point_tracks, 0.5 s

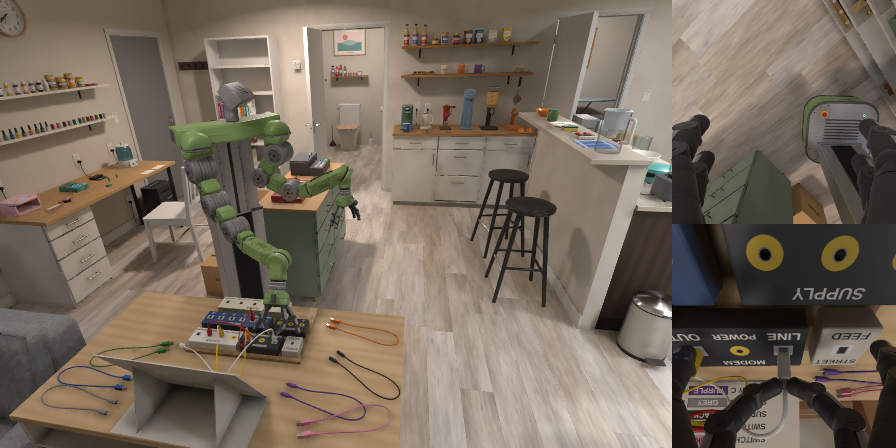R -221 389 1341, -4 99 -12, 99 2 -14, 126, tips 18 -83 142, 18 82 143, -18 9 144, -18 -9 144. L 49 -15 1889, 3 90 43, -79 28 -54, 126, tips 18 74 147, 18 -74 147, -18 -74 147, -18 74 147. Base. Camera 1775, -4 -90 -43
0: (276.0, 296.7, 1.356)
1: (254.8, 329.1, 1.351)
2: (293.8, 331.5, 1.331)
3: (0.018, -0.083, 0.142)
4: (0.018, 0.082, 0.143)
5: (-0.018, 0.009, 0.144)
6: (-0.018, -0.009, 0.144)
10: (343.9, 198.2, 1.837)
11: (333.1, 224.2, 1.849)
12: (355.4, 216.1, 1.928)
13: (0.018, 0.074, 0.147)
14: (0.018, -0.074, 0.147)
15: (-0.018, -0.074, 0.147)
16: (-0.018, 0.074, 0.147)
base: (0.000, 0.000, 0.000)

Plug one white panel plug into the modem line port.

0: (276.2, 300.4, 1.364)
1: (255.2, 332.5, 1.361)
2: (293.9, 335.0, 1.341)
4: (0.018, 0.082, 0.142)
5: (-0.018, -0.005, 0.138)
6: (-0.018, 0.005, 0.137)
10: (344.0, 198.2, 1.837)
11: (333.2, 224.2, 1.849)
12: (355.4, 216.2, 1.928)
